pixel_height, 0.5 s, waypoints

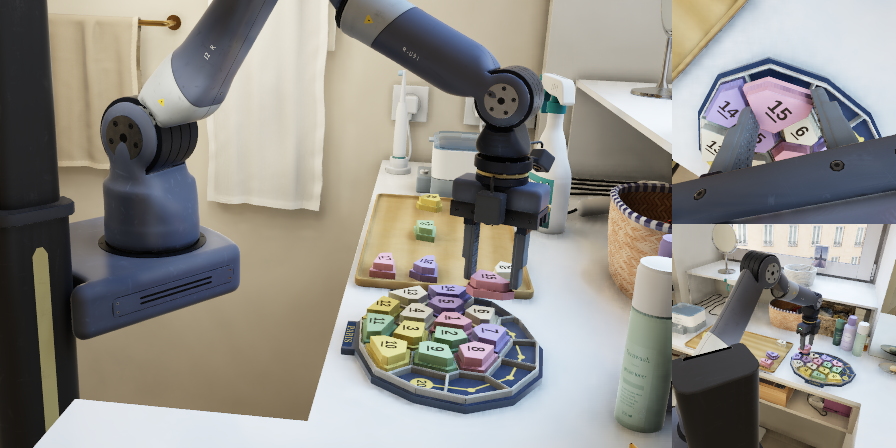R 212 349 950, 1 100 0, 87 -1 -50, 49. Base. Camera 414, 1 29 96, 100 -4 0

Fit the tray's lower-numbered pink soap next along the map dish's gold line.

R489292039500500500495
